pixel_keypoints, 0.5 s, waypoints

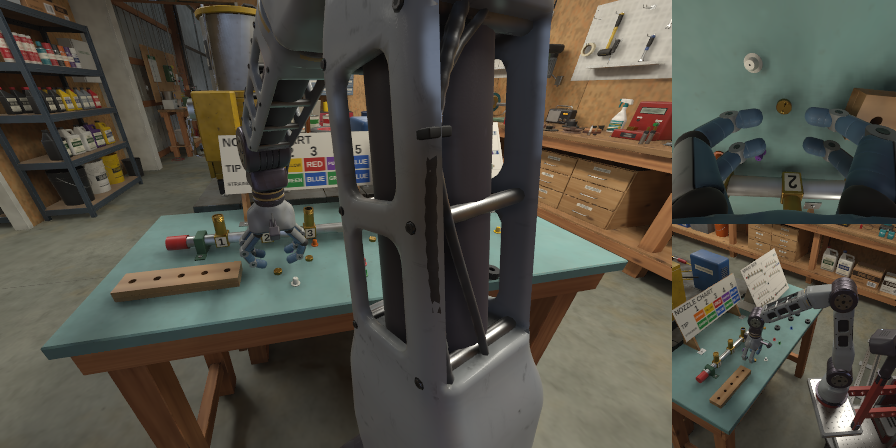R -134 81 584, -3 85 53, -95 14 -28, 41, tips 18 -28 131, 18 29 130, -18 28 131, -18 -28 131. Base. Head -47 27. Camera 366, 0 -89 -46

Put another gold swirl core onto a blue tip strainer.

R434496518447560511433565525t500514500i500484500m500485500r500516500 B500500500
